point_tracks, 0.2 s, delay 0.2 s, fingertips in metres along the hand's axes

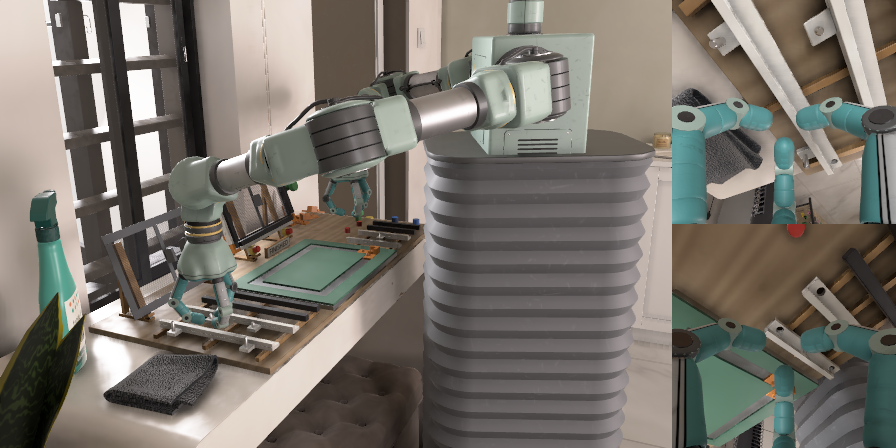R 40 -22 1563, 9 97 24, 97 -3 -24, 32, tips 0 -25 133, 21 12 132, -21 12 132. L -208 166 1062, 3 96 28, 43 -27 86, 23, tips 0 20 133, 17 -10 132, -17 -10 132. Base. Camera 504, -3 -96 -28
0: (347.0, 166.1, 1.534)
1: (340.9, 214.3, 1.569)
2: (361.6, 213.6, 1.556)
3 thumb: (0.000, -0.025, 0.133)
4 index: (0.021, 0.012, 0.132)
5 middle: (-0.021, 0.012, 0.132)
10: (205.1, 254.5, 1.028)
11: (219.1, 316.8, 1.080)
12: (203.7, 327.1, 1.043)
13 thumb: (0.000, 0.020, 0.133)
14 index: (0.017, -0.010, 0.132)
15 middle: (-0.017, -0.010, 0.132)
base: (0.000, 0.000, 0.000)

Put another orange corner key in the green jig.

0: (329.9, 156.4, 1.657)
1: (328.3, 201.6, 1.693)
2: (342.0, 201.5, 1.655)
4 index: (0.020, 0.011, 0.132)
5 middle: (-0.021, 0.013, 0.132)
10: (205.1, 254.6, 1.028)
11: (219.1, 316.9, 1.080)
12: (203.6, 327.3, 1.043)
